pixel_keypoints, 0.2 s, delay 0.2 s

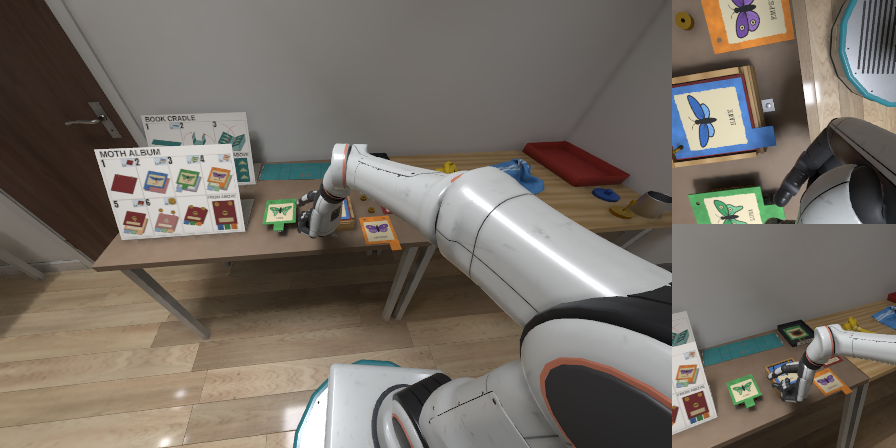R -101 -46 693, -71 -14 69, 28 85 45, 4, tips 21 48 177, 22 85 179, 9 62 106, -14 57 94, -30 55 84. Base. Camera 594, 0 -71 -70

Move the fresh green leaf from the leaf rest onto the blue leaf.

R469514507443498503448512510t500500500i501500500r500500500l500500501 B500500500
